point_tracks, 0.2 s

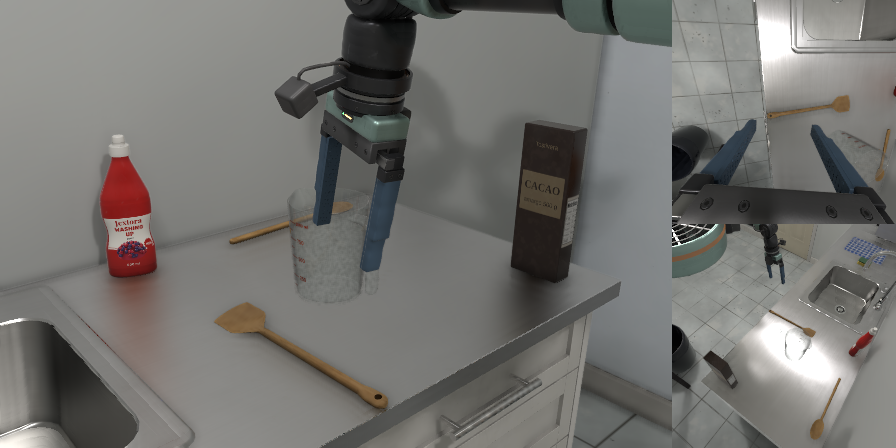R 10 10 654, -14 86 49, -52 -48 70, 80. Camera 464, 0 -94 -35
0: (363.7, 121.1, 0.595)
1: (373.0, 259.6, 0.619)
2: (319.5, 210.0, 0.689)

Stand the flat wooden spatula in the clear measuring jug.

0: (367.2, 139.4, 0.600)
1: (378.2, 272.6, 0.631)
2: (316.3, 226.1, 0.688)
